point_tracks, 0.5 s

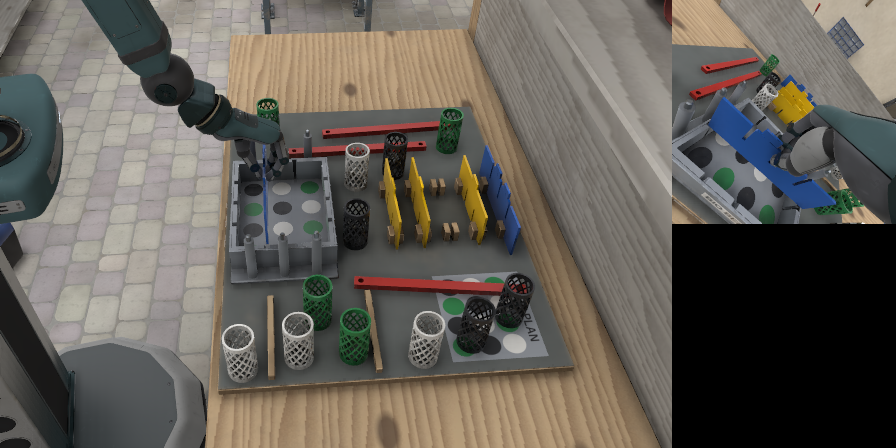R -123 -90 1077, 6 71 70, 99 -15 7, 0, tips 15 40 124, 24 54 125, 7 53 125. Base. Camera 843, 2 -70 -71
0: (252.7, 112.0, 0.994)
1: (257.7, 171.5, 1.076)
2: (269.3, 169.8, 1.078)
3: (0.015, 0.040, 0.124)
4: (0.024, 0.054, 0.125)
5: (0.007, 0.053, 0.125)
base: (0.000, 0.000, 0.000)

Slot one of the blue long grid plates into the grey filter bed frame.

0: (252.7, 118.3, 1.002)
1: (257.7, 176.8, 1.085)
2: (269.2, 175.1, 1.086)
3: (0.016, 0.056, 0.118)
4: (0.022, 0.045, 0.122)
5: (0.005, 0.046, 0.121)
